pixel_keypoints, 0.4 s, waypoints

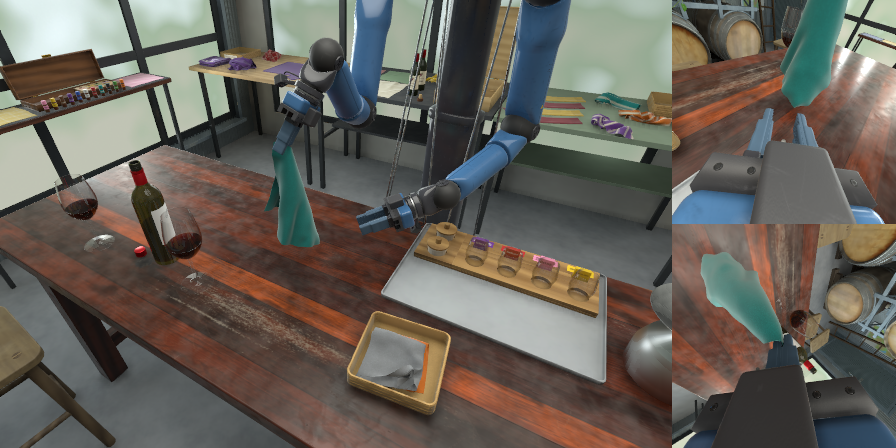R -128 -177 874, -48 84 26, -33 10 -94, 2. L 71 1 979, -94 34 8, -14 -58 80, 31. Base. Camera 724, -1 -81 -59

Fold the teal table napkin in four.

R470318491447384508440384501 L570476500 B500500500
